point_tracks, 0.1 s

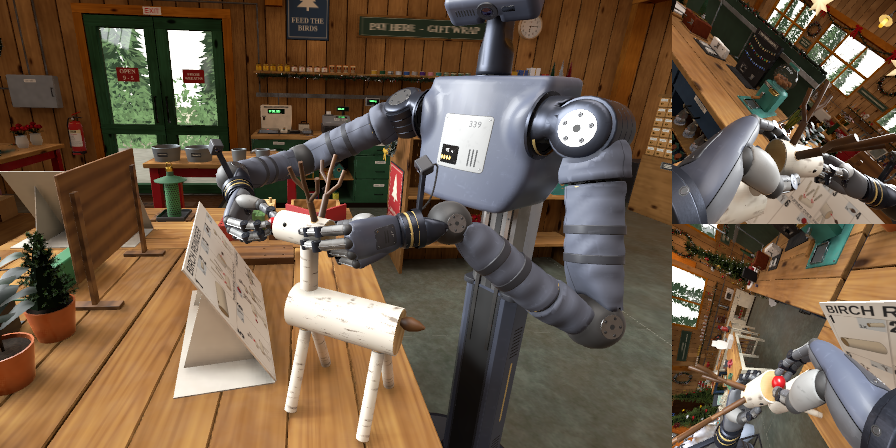R -119 -2 717, 84 20 -50, -48 69 -54, 13, tips 15 32 124, 24 60 125, 7 60 126, -10 43 56, -22 41 51. L -32 13 669, -86 2 52, 50 -25 83, 47, tips 15 -15 124, 24 -77 125, 6 -78 125, -10 -43 56, -22 -42 51. Base. Camera 562, 2 -94 -33
0: (223.1, 209.7, 0.777)
1: (274.6, 215.7, 0.726)
2: (264.4, 228.0, 0.709)
3: (0.015, 0.032, 0.124)
4: (0.024, 0.060, 0.125)
5: (0.007, 0.060, 0.126)
6: (-0.010, 0.043, 0.056)
7: (-0.022, 0.041, 0.051)
10: (380.8, 230.2, 0.607)
11: (326.2, 225.8, 0.697)
12: (305.0, 236.3, 0.641)
13: (0.015, -0.015, 0.124)
14: (0.024, -0.077, 0.125)
15: (0.006, -0.078, 0.125)
16: (-0.010, -0.043, 0.056)
17: (-0.022, -0.042, 0.051)
base: (0.000, 0.000, 0.000)

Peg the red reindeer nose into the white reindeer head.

0: (223.6, 209.8, 0.777)
1: (273.0, 218.1, 0.722)
2: (266.7, 225.7, 0.712)
3: (0.018, 0.054, 0.116)
4: (0.022, 0.049, 0.121)
5: (0.006, 0.048, 0.121)
7: (-0.022, 0.041, 0.050)
10: (380.8, 230.1, 0.607)
11: (324.1, 226.8, 0.691)
12: (307.5, 235.0, 0.647)
13: (0.018, -0.050, 0.115)
14: (0.022, -0.059, 0.122)
15: (0.006, -0.061, 0.120)
